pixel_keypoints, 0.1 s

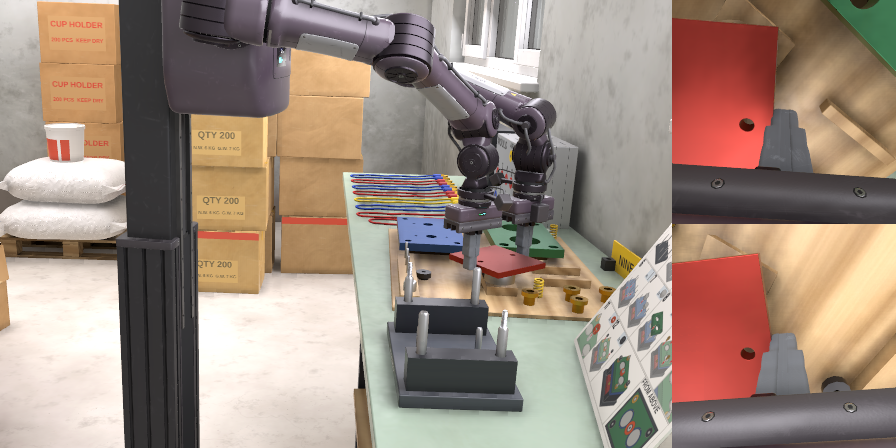R 267 78 1433, -3 97 25, -86 10 -50, 0. L 392 62 1510, -4 97 25, 85 -10 51, 0. Base. Camera 491, 3 -97 -26

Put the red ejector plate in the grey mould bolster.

R640469503642554506632557504 L687461496683544494677545494 B500500500
